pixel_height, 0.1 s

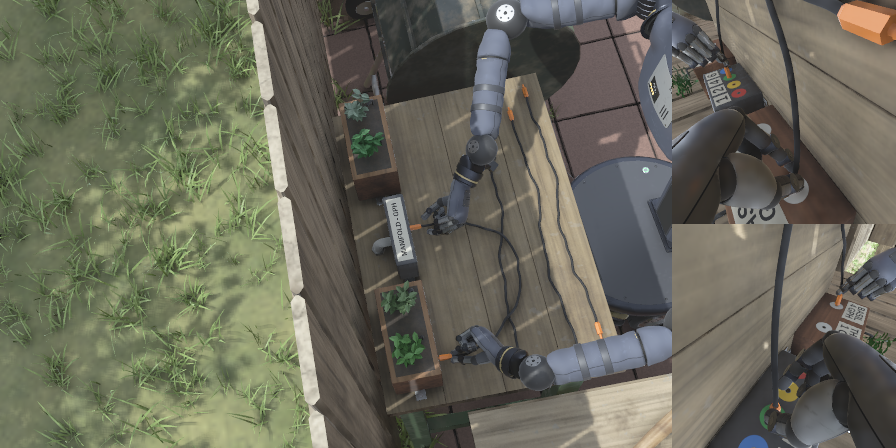R -46 1845 766, -86 49 -16, 28 18 -94, 11, tips 15 28 125, 15 66 125, 7 43 74, -10 41 66, -21 39 59. L -1 1844 442, -85 50 -14, 5 -18 -98, 0, tips 19 -38 126, 21 -54 127, 7 -44 66, -10 -40 59, -21 -40 53. Base. Camera 1894, -14 91 39, 99 15 0

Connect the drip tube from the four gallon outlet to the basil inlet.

R427223046500500500501t500500500i500500500m499500500r500500500l500500500 L448354050500500501500t497487496i497512496m500500502r500499502l500499500 B500500499
